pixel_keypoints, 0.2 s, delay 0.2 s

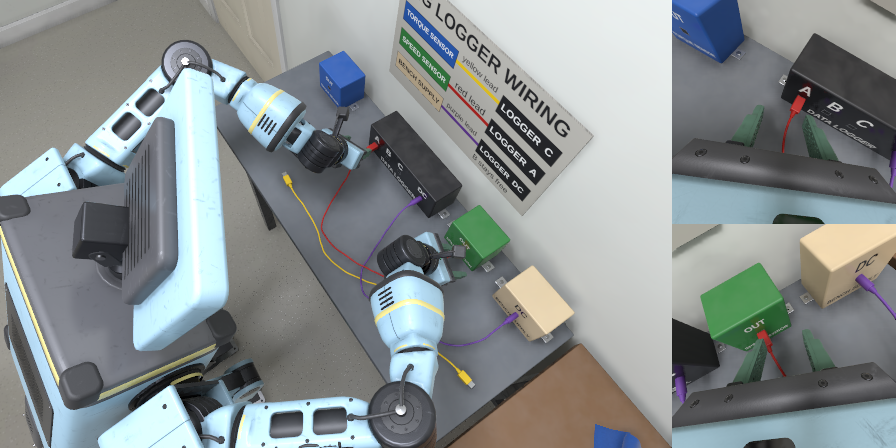R 271 87 1009, 70 10 71, 25 89 -38, 51. L 53 -199 1139, 44 -21 87, 79 56 -26, 55. Base. Camera 1836, 0 -41 -91

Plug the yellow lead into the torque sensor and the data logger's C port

R589574477621571469623618467 L489399482515394492488382485 B500500500
